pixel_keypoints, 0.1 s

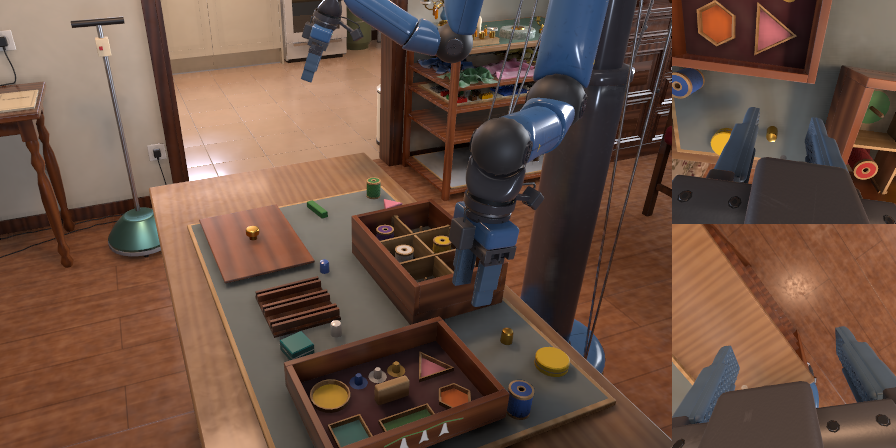R -68 -402 1542, -32 81 50, 9 -50 86, 94. L 203 94 879, -6 88 47, -33 -46 82, 46. Base. Camera 1436, -2 -87 -50

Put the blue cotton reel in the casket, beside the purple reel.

R487204500 L669523461640611464665652461 B500500500
